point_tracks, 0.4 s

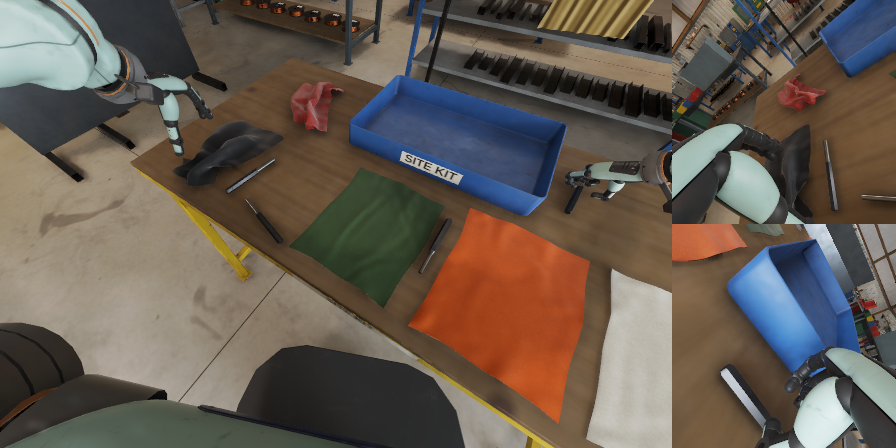R 581 -77 608, 16 41 90, -74 -55 38, 19, tips 14 17 91, 14 61 91, 5 37 62. L -246 -161 443, 2 55 83, -17 82 -54, 81, tips 13 10 103, 18 -89 104, 3 -90 105. Base. Head 10 50. Camera 507, -2 -55 -83
0: (623.8, 158.6, 0.500)
1: (589.8, 194.8, 0.600)
2: (571.7, 186.6, 0.615)
3: (0.014, 0.017, 0.091)
4: (0.014, 0.061, 0.091)
5: (0.005, 0.037, 0.062)
10: (148.6, 52.8, 0.343)
11: (177.5, 149.3, 0.415)
12: (205.2, 112.5, 0.470)
13: (0.013, 0.010, 0.103)
14: (0.018, -0.089, 0.104)
15: (0.003, -0.090, 0.105)
base: (0.000, 0.000, 0.000)
head: (0.173, 0.873)

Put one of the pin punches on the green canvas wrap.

0: (622.7, 157.9, 0.503)
1: (588.4, 194.3, 0.603)
2: (572.0, 186.8, 0.617)
3: (0.014, 0.020, 0.091)
4: (0.014, 0.059, 0.092)
10: (148.6, 52.9, 0.343)
11: (177.5, 149.2, 0.416)
12: (205.1, 112.5, 0.470)
